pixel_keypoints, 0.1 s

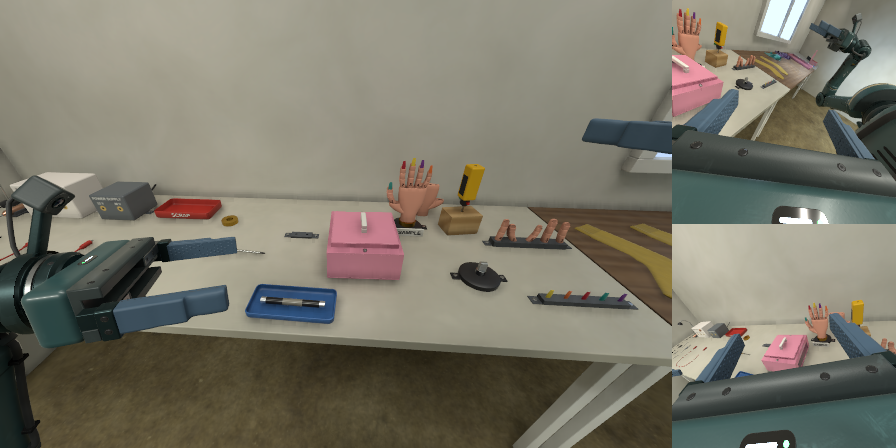R 305 -94 255, -37 -43 82, 93 -13 35, 110. L -121 45 262, 95 -9 28, 30 29 -91, 110. Base. Camera 475, 0 -85 -53

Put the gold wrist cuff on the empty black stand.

R928398505 L244590503376616503391529502 B550478521
